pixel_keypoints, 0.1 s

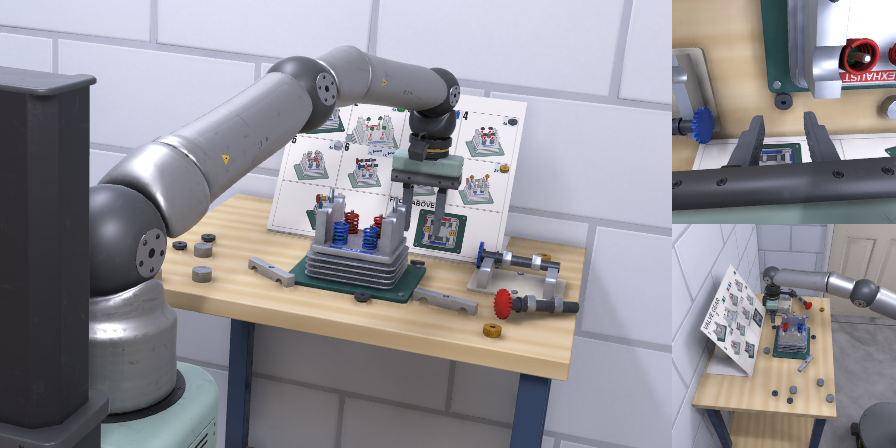R 142 2 1631, -8 95 29, -97 -14 20, 40. Camera 545, 8 -95 -29

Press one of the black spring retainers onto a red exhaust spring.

R591408503602516502566508503
